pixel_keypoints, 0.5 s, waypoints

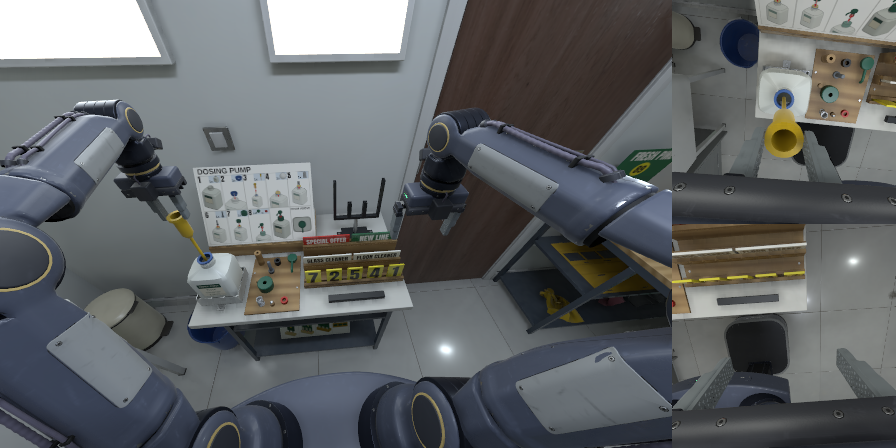R 191 16 510, 0 71 71, 99 -8 8, 110. L -402 -24 558, 0 71 71, 99 -8 8, 39. Base. Camera 1553, 0 -70 -71

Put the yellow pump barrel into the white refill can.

R599445500 L335478645366524623349526626 B500500500
